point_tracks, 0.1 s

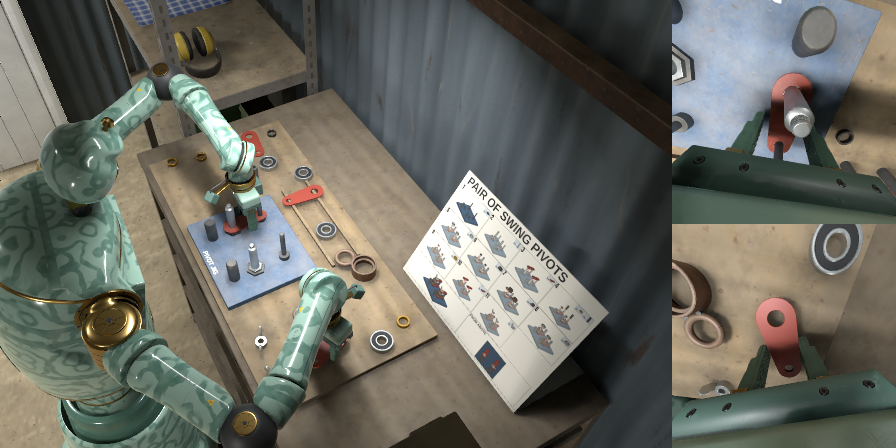R -22 262 1343, 1 66 75, 78 47 -42, 41. L -221 -15 1581, 1 66 76, -47 -66 58, 54. Base. Camera 1233, -1 -66 -75
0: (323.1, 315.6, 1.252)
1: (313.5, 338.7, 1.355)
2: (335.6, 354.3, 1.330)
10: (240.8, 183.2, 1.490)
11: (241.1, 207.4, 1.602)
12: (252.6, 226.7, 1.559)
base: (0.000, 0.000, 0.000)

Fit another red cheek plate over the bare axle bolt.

0: (315.2, 295.7, 1.253)
1: (305.9, 324.4, 1.349)
2: (328.3, 331.3, 1.338)
10: (240.4, 180.9, 1.486)
11: (240.7, 205.3, 1.598)
12: (252.2, 224.6, 1.555)
